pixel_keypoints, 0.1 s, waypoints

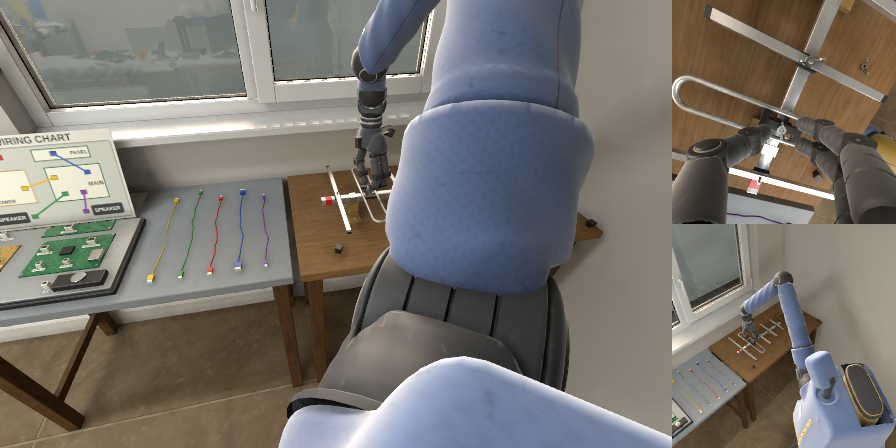R 104 -130 974, 4 81 59, 49 50 -72, 31, tips 0 -28 177, 15 26 178, -15 26 178. Base. Head -63 40. Camera 654, 0 -76 -64

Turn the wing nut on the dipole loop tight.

R541384494534433499545445492t500500500i500500500m500500500 B501500500 E501500
